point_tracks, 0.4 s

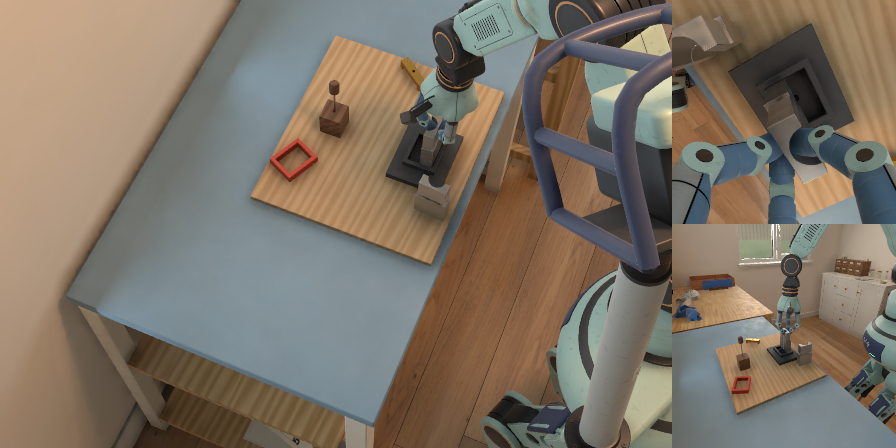R 176 -160 1756, -6 45 89, -14 -89 44, 1, tips 0 -8 145, 11 6 146, -5 1 145. Base. Camera 2392, -2 -46 -89
0: (450.3, 87.4, 1.649)
1: (440.4, 133.1, 1.751)
2: (438.1, 122.6, 1.760)
3: (0.000, -0.008, 0.145)
4: (0.011, 0.006, 0.146)
5: (-0.005, 0.001, 0.145)
base: (0.000, 0.000, 0.000)

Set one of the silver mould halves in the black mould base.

0: (449.9, 90.5, 1.657)
1: (440.3, 137.6, 1.757)
2: (437.2, 123.5, 1.770)
3: (0.000, 0.006, 0.137)
4: (-0.011, -0.007, 0.131)
5: (0.015, -0.008, 0.130)
